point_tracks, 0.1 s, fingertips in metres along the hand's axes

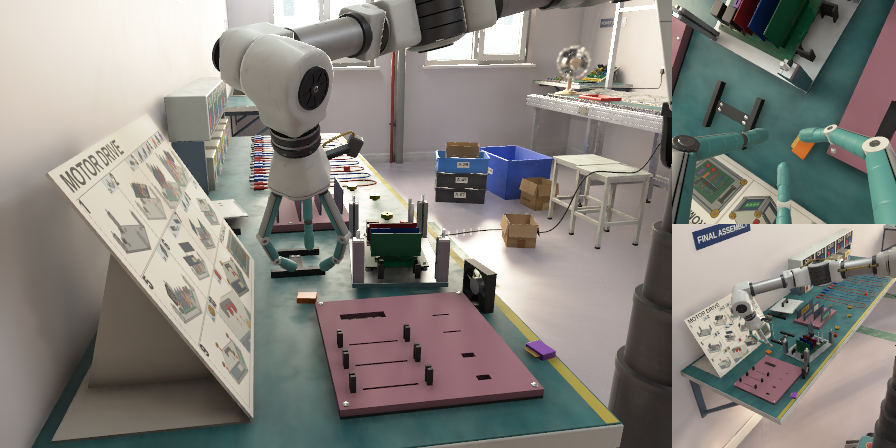R -41 49 779, 3 71 70, 0 70 -71, 39, tips 0 -26 199, 22 13 199, -22 13 199. Base. Camera 361, -1 -95 -32
0: (301.0, 195.0, 0.695)
1: (308.3, 241.7, 0.800)
2: (306.7, 271.4, 0.758)
3 thumb: (0.000, -0.026, 0.199)
4 index: (0.022, 0.013, 0.199)
5 middle: (-0.022, 0.013, 0.199)
base: (0.000, 0.000, 0.000)

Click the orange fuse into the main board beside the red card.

0: (300.4, 209.2, 0.699)
1: (307.8, 253.4, 0.804)
2: (304.9, 283.8, 0.763)
4 index: (0.023, 0.013, 0.199)
5 middle: (-0.023, 0.013, 0.200)
